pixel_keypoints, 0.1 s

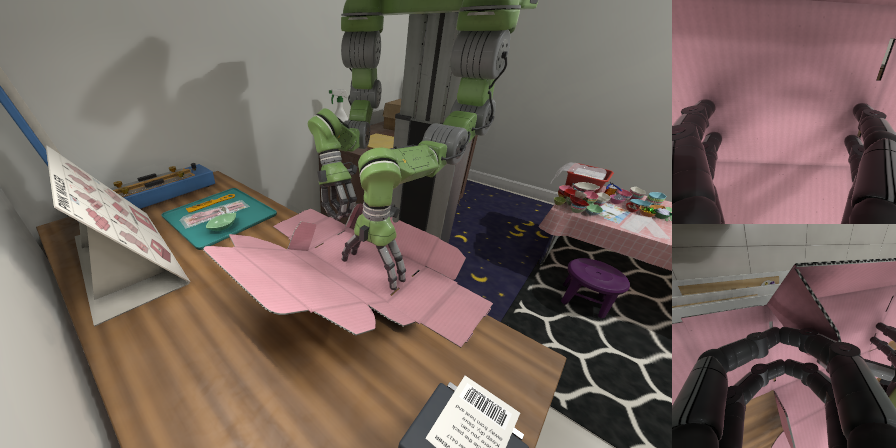R 17 -26 877, 19 97 14, 66 -2 -75, 0, tips 18 -8 143, 18 2 141, -18 5 142, -18 -4 142. L 90 105 751, 1 84 54, 73 36 -58, 126, tips 18 74 147, 18 -74 146, -18 -74 146, -18 74 146. Base. Camera 1287, -1 -84 -54

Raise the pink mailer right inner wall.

R497424499502486499507485499t500506497i500491495m500489494r500511494 L538512517559590522516552515t499493503i500508503m500516505r500492502 B500500500
